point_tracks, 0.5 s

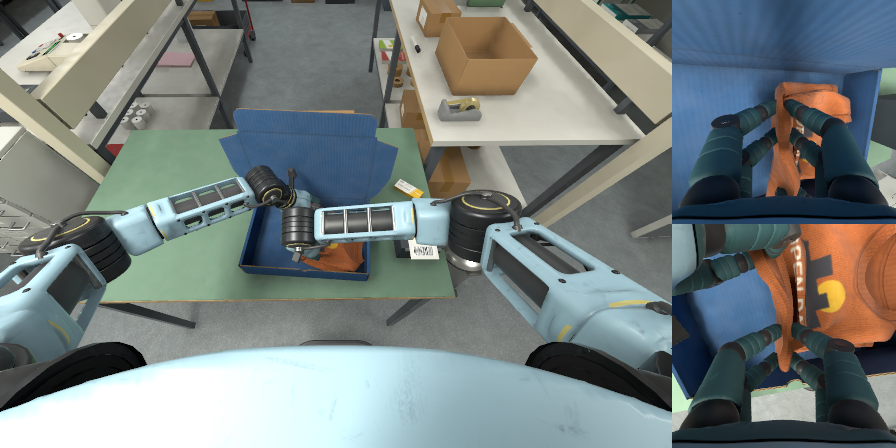R -80 64 673, -5 26 97, 95 33 -4, 4, tips 18 -8 131, 19 12 132, -19 9 132, -19 -10 130. L -73 -32 728, 36 22 91, 93 -11 -34, 2, tips 19 7 131, 19 -12 131, -19 -9 131, -19 9 132. Base. Head 0 60. Camera 698, 0 -50 -87
0: (302.3, 237.9, 0.557)
1: (301.5, 245.1, 0.673)
2: (309.7, 248.0, 0.673)
3: (0.018, -0.008, 0.131)
4: (0.019, 0.012, 0.132)
5: (-0.019, 0.009, 0.132)
6: (-0.019, -0.010, 0.130)
10: (289.0, 199.7, 0.619)
11: (313.8, 211.7, 0.724)
12: (307.1, 212.6, 0.731)
13: (0.019, 0.007, 0.131)
14: (0.019, -0.012, 0.131)
15: (-0.019, -0.009, 0.131)
16: (-0.019, 0.009, 0.132)
base: (0.000, 0.000, 0.000)
head: (0.000, 1.050)

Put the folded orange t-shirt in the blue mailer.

0: (291.7, 241.1, 0.578)
1: (293.2, 247.7, 0.694)
2: (299.9, 250.1, 0.693)
3: (0.019, 0.016, 0.117)
4: (0.019, -0.025, 0.107)
5: (-0.019, -0.026, 0.108)
6: (-0.019, 0.021, 0.110)
10: (279.7, 203.9, 0.640)
11: (304.9, 214.9, 0.746)
12: (299.0, 215.7, 0.752)
13: (0.019, -0.018, 0.116)
14: (0.019, 0.023, 0.108)
15: (-0.019, 0.026, 0.106)
16: (-0.019, -0.025, 0.107)
head: (-0.002, 1.049)
